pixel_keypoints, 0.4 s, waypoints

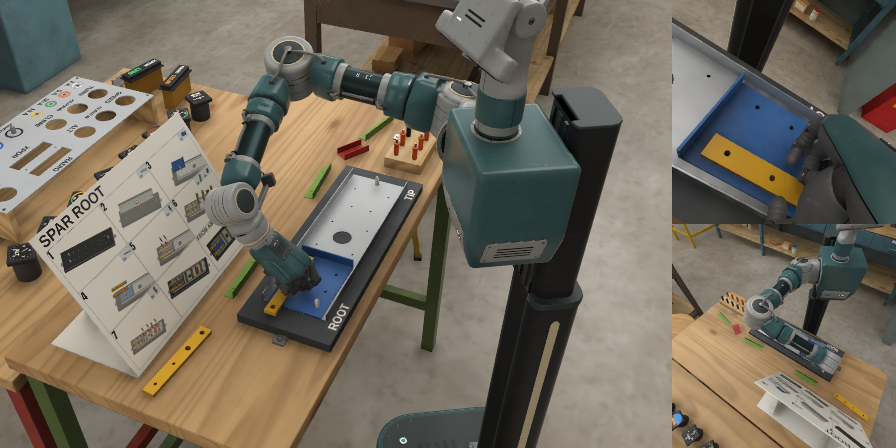R -86 114 1393, -3 64 77, 91 33 -24, 20, tips 17 22 106, 17 70 108, 6 44 73, -10 40 63, -21 40 56. Base. Camera 1013, 0 -77 -64

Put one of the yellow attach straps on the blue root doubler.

R451528493443579494464593492t499499501i500500500m500500501r500500503l500500503 B500500500
